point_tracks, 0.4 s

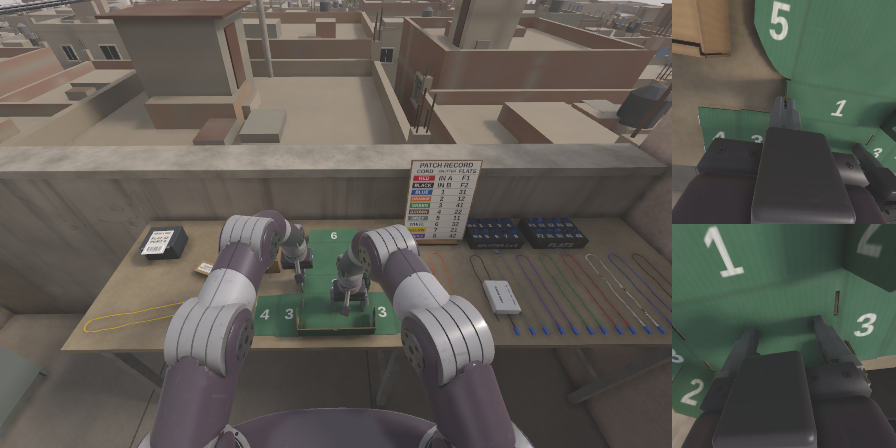R 39 270 903, 0 72 70, 100 -2 2, 82. L -118 167 939, 3 60 80, 100 -4 -1, 2. Base. Camera 834, 0 -72 -69
0: (348.3, 285.0, 0.819)
1: (331.5, 306.0, 0.902)
2: (362.6, 305.3, 0.904)
10: (295.3, 253.9, 0.844)
11: (303.6, 271.9, 0.939)
12: (297.1, 272.2, 0.939)
base: (0.000, 0.000, 0.000)

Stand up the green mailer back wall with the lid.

0: (348.4, 287.8, 0.826)
1: (332.1, 308.5, 0.909)
2: (363.1, 307.6, 0.910)
10: (290.9, 269.0, 0.806)
11: (301.4, 276.2, 0.917)
12: (295.4, 276.4, 0.918)
